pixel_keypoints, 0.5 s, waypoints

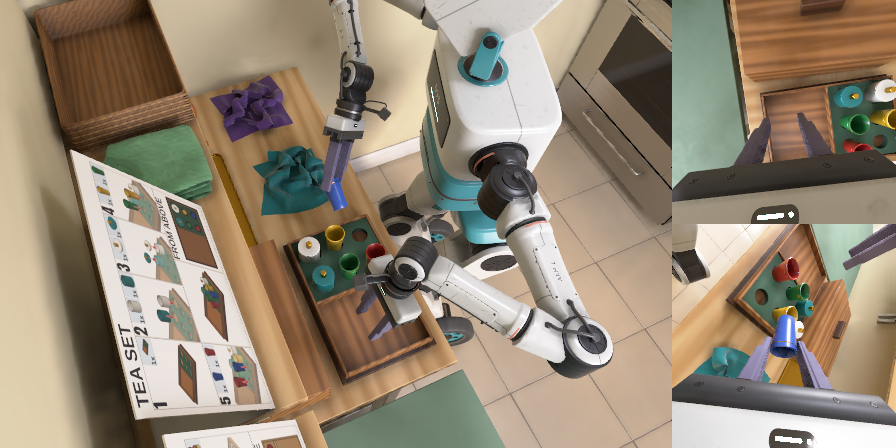R -11 -95 1296, -23 93 28, -43 16 -89, 47. L 69 204 1118, -26 56 79, -40 -80 44, 50. Base. Camera 1230, 3 -49 -87

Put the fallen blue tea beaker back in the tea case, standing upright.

R521377487506445484509454490 B500500500
